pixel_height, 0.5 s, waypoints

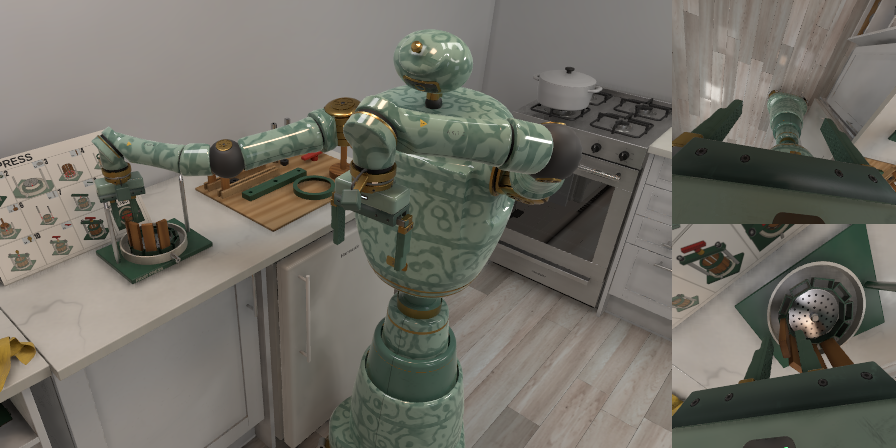R -535 776 1281, 0 100 0, 87 0 49, 32. L 62 515 769, 0 100 0, -80 0 61, 110. Base. Camera 894, 1 52 85, 100 -2 0

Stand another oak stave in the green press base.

R139196158500520500500 L368248379 B500500500
